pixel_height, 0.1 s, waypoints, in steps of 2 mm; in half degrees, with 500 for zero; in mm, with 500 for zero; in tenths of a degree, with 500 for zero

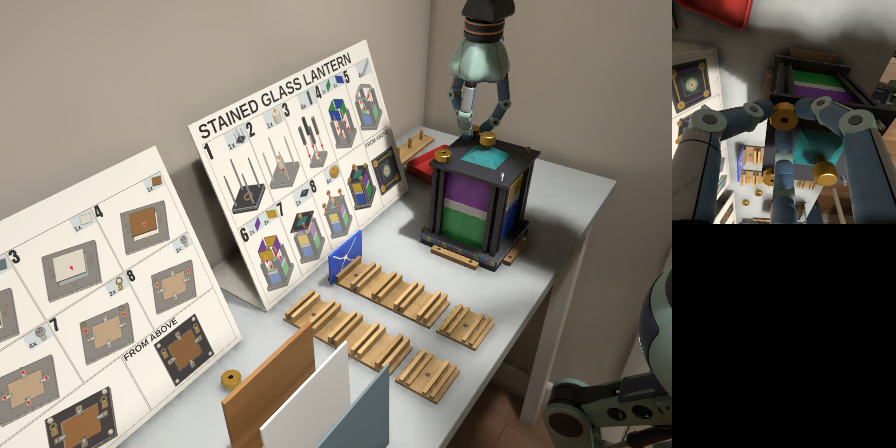R 217 433 882, 0 100 0, 52 0 -85, 24, tips 0 -19 147, 17 10 147, -17 10 148. Base. Camera 1396, -2 58 81, 100 3 0

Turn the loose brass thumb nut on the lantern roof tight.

R472125481500501500485t500505498i494496497m508496496 B500500500
